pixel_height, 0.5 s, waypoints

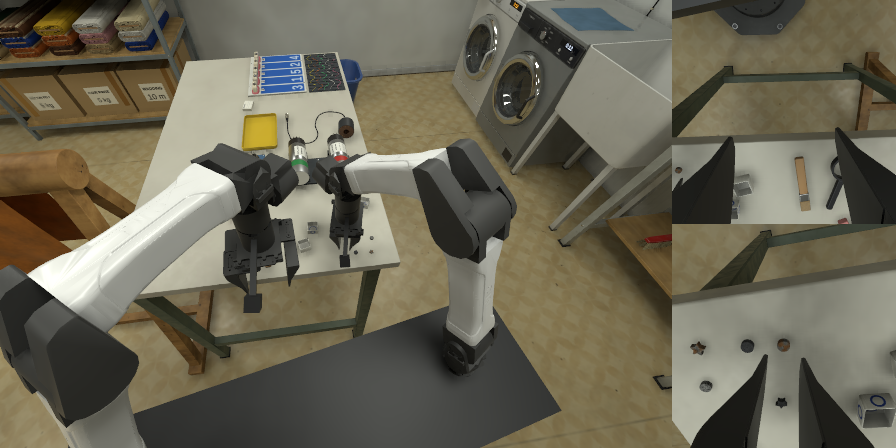R 23 641 388, 2 99 14, -99 0 12, 24. L -129 509 224, -4 100 -3, -98 -5 -21, 75. Camera 677, 0 81 58, 100 0 0

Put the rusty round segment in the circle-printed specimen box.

R344250013499500500500
